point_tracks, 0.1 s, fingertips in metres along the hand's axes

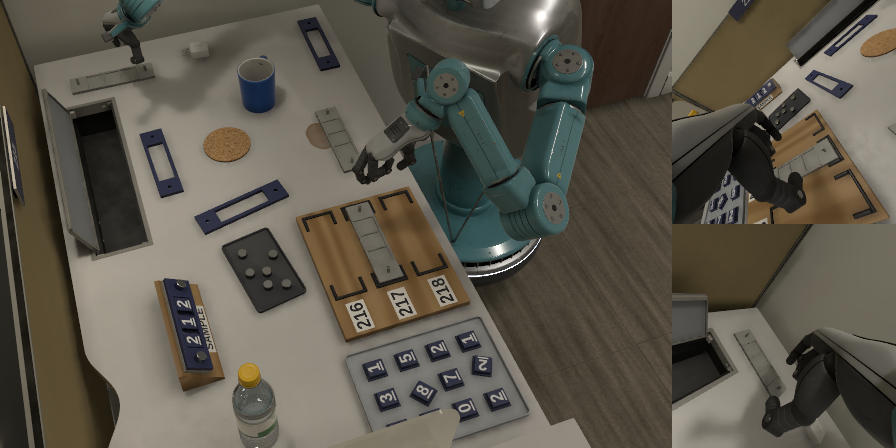R -446 -361 1685, 0 62 79, -64 -60 48, 35, tips 15 12 111, 16 81 112, 6 44 74. L 88 -88 1450, 0 62 79, 88 -38 30, 36, tips 15 -12 112, 15 -82 113, 6 -44 74. Base. Camera 1228, 0 -62 -79
0: (112.8, 6.2, 1.591)
1: (132.1, 59.7, 1.672)
2: (118.7, 46.8, 1.698)
3 thumb: (0.015, 0.012, 0.111)
4 index: (0.016, 0.081, 0.112)
5 middle: (0.006, 0.044, 0.074)
10: (386.7, 127.8, 1.355)
11: (396.1, 169.2, 1.458)
12: (370.0, 180.1, 1.441)
13 thumb: (0.015, -0.012, 0.112)
14 index: (0.015, -0.082, 0.113)
15 middle: (0.006, -0.044, 0.074)
base: (0.000, 0.000, 0.000)

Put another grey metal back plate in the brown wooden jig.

0: (100.1, 9.5, 1.635)
1: (116.9, 62.4, 1.715)
2: (108.5, 47.7, 1.745)
3 thumb: (0.016, 0.012, 0.112)
4 index: (0.015, 0.082, 0.113)
10: (386.9, 127.6, 1.355)
11: (396.3, 169.0, 1.458)
12: (370.1, 179.9, 1.441)
13 thumb: (0.016, -0.012, 0.112)
